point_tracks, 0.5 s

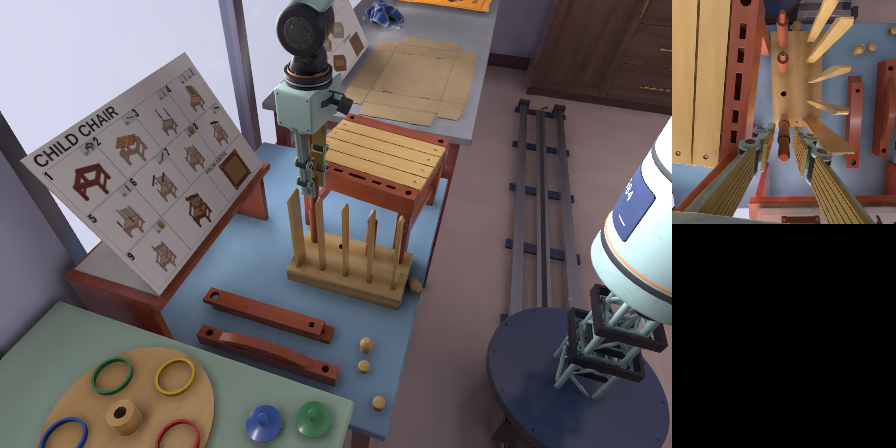R -51 -96 945, 0 72 69, -47 61 -64, 34. Base. Camera 819, 0 -72 -70
0: (310.2, 134.5, 0.862)
1: (318.1, 174.1, 0.962)
2: (306.3, 187.1, 0.928)
base: (0.000, 0.000, 0.000)

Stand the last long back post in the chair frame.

0: (310.2, 134.3, 0.861)
1: (315.4, 176.8, 0.954)
2: (309.0, 183.7, 0.936)
